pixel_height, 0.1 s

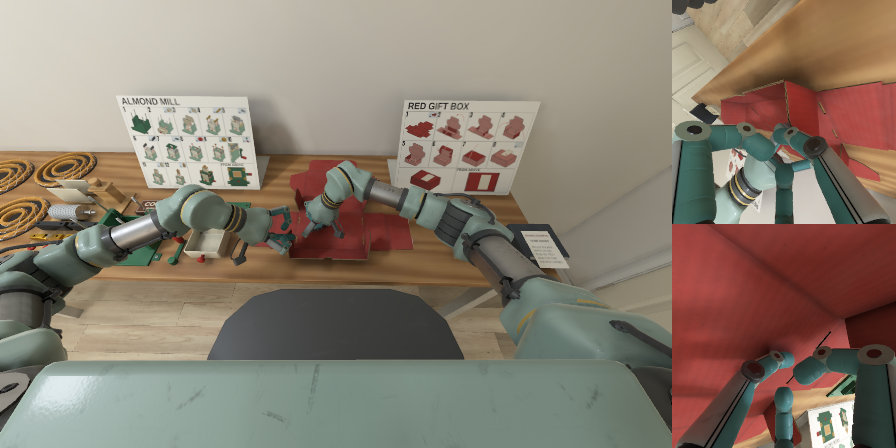R -79 606 403, -42 91 0, -91 -42 0, 13, tips 0 5 144, 17 9 109, -16 9 109. L -125 528 323, 63 76 17, -77 63 6, 13, tips 0 -6 144, 16 -9 109, -17 -9 109. Base. Head 0 55. Camera 617, 0 82 57, 100 0 0

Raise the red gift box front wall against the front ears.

R311229005499500499505t500482509i500500500m500500500 L291229082494502500498t500509504i500500500m500500500 B500500500
